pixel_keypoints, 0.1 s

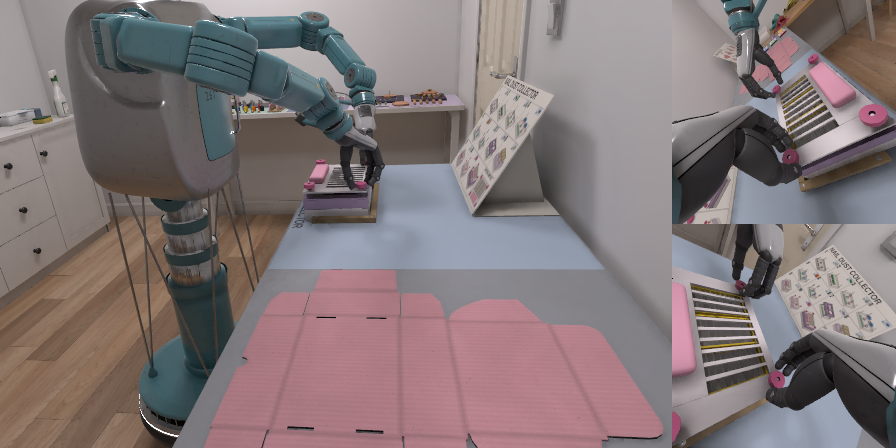R 57 -98 1062, 5 92 38, 87 -23 43, 30, tips 15 24 125, 24 69 125, 6 69 125. L 76 -176 1243, 6 92 39, -13 -38 92, 29, tips 15 -25 125, 23 -69 125, 6 -69 125. Base. Camera 418, -6 -92 -39

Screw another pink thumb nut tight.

R522357499517438498530431502t500500500i500500500m500500500 L525333500523398496530403503t500499499i500500500m500500500
